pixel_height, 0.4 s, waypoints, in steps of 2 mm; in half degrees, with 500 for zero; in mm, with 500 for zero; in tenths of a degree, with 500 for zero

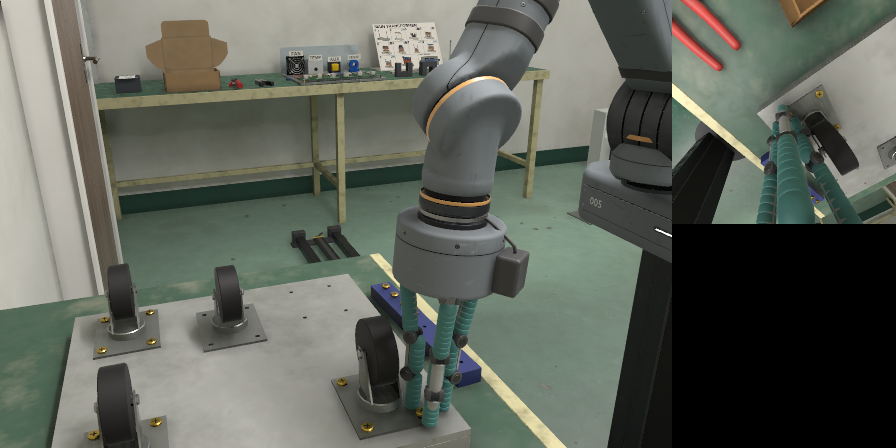R 87 388 499, -8 100 -4, -89 -9 -45, 20. Base. Camera 1215, -1 36 93, 100 2 0

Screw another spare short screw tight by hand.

R428401413500502500480 B500500500
